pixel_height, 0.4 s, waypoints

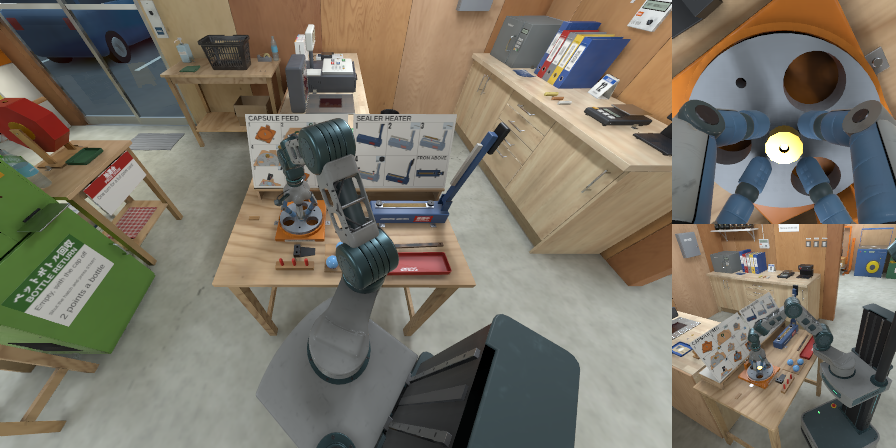R -146 678 629, 0 100 0, -20 0 98, 39, tips 0 -29 157, 29 0 158, 0 29 157, -29 0 157. Base. Head -52 50. Camera 746, 0 77 64, 100 0 0

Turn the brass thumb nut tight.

R299211069500397500500t500501500i500500500m500500500r501500500 B500500500 E501500
